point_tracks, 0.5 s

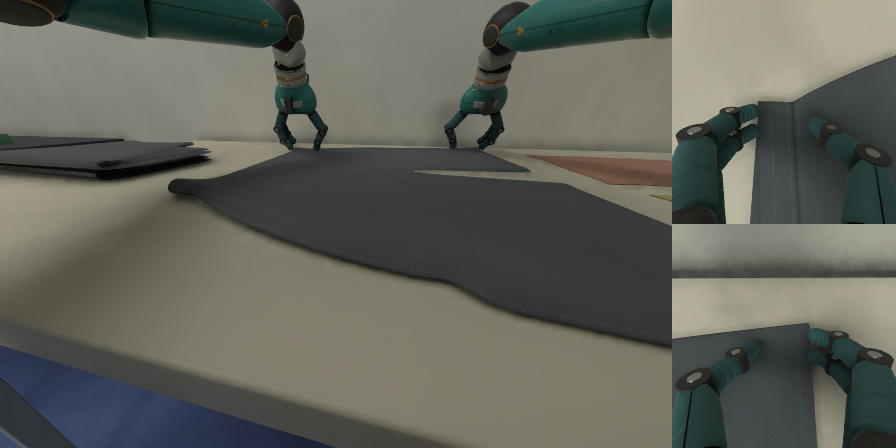R 347 -214 588, 19 55 81, 97 2 -23, 50, tips 0 -34 146, 12 33 146, -12 33 146. L -83 -206 569, 3 54 84, 97 19 -15, 50, tips 0 34 146, 12 -33 147, -12 -33 147. Base. Head 0 26. Camera 887, 0 -90 -44
0: (483.3, 94.7, 0.490)
1: (452.6, 142.1, 0.596)
2: (482.2, 140.3, 0.579)
3: (0.000, -0.034, 0.146)
4: (0.012, 0.033, 0.146)
5: (-0.012, 0.033, 0.146)
10: (293.9, 93.6, 0.468)
11: (315.6, 143.9, 0.564)
12: (289.5, 140.1, 0.574)
13: (0.000, 0.034, 0.146)
14: (0.012, -0.033, 0.147)
15: (-0.012, -0.033, 0.147)
base: (0.000, 0.000, 0.000)
head: (0.000, 0.451)

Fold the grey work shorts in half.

0: (483.6, 95.4, 0.490)
1: (452.8, 142.7, 0.596)
2: (482.5, 140.9, 0.580)
10: (293.9, 94.1, 0.468)
11: (315.6, 144.2, 0.564)
12: (289.5, 140.4, 0.575)
